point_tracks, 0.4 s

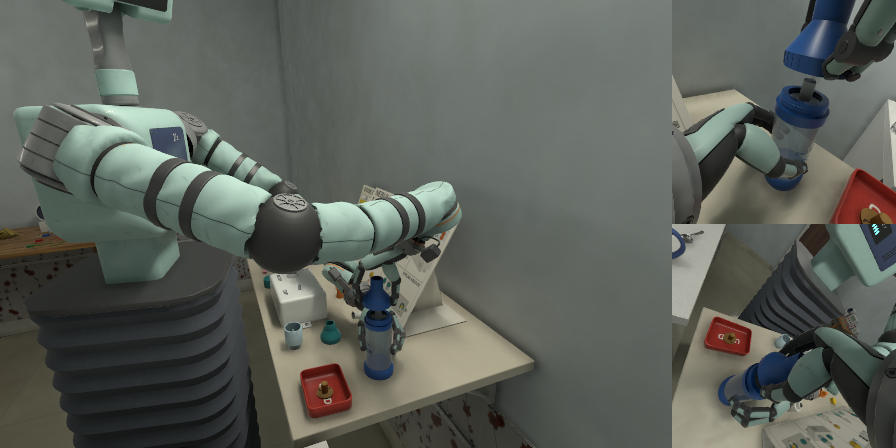R 76 139 646, 4 95 30, -96 -5 29, 46, tips 13 9 105, 18 68 105, 3 68 106. L 86 243 683, -12 79 -60, -98 -1 18, 45, tips 13 -10 105, 18 -66 105, 4 -67 105. Base. Camera 1403, -4 -95 -30
0: (374.9, 237.0, 0.610)
1: (393.1, 299.2, 0.637)
2: (358.1, 295.3, 0.656)
3: (0.013, 0.009, 0.105)
4: (0.018, 0.068, 0.105)
5: (0.003, 0.068, 0.106)
10: (380.3, 290.4, 0.755)
11: (361.9, 344.2, 0.689)
12: (394.6, 346.6, 0.677)
13: (0.013, -0.010, 0.105)
14: (0.018, -0.066, 0.105)
15: (0.004, -0.067, 0.105)
base: (0.000, 0.000, 0.000)

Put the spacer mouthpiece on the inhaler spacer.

0: (376.7, 245.9, 0.615)
1: (390.7, 306.8, 0.644)
2: (363.7, 303.6, 0.658)
3: (0.013, 0.031, 0.100)
4: (0.018, 0.055, 0.103)
5: (0.003, 0.060, 0.104)
10: (380.3, 290.7, 0.755)
11: (365.4, 344.9, 0.687)
12: (390.6, 346.8, 0.679)
13: (0.015, -0.037, 0.098)
14: (0.017, -0.048, 0.102)
15: (0.004, -0.056, 0.103)
